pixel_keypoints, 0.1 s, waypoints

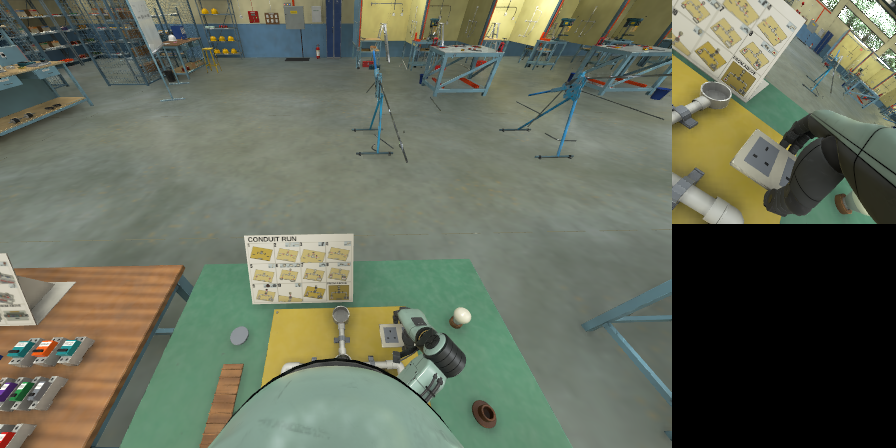R 225 376 763, 0 71 71, -3 -70 71, 69, tips 20 13 149, 30 101 150, 8 101 150, -13 51 67. Base. Head 0 45. Camera 891, 0 -71 -71

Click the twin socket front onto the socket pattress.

R573641501567680508562646495t501524497i499487499m500487498r500500500 B470500500 E501501
